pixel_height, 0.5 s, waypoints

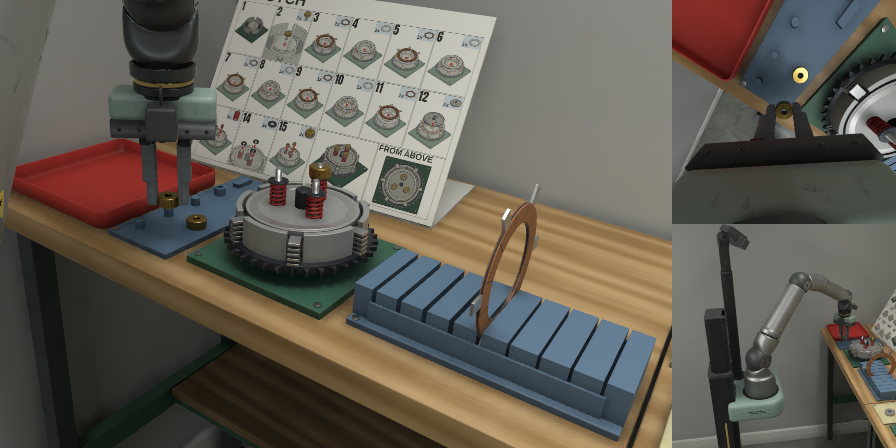R -174 310 709, 0 100 0, 99 0 13, 24. Camera 372, 3 43 90, 100 -7 0

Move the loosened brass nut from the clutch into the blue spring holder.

R167228015500551500476
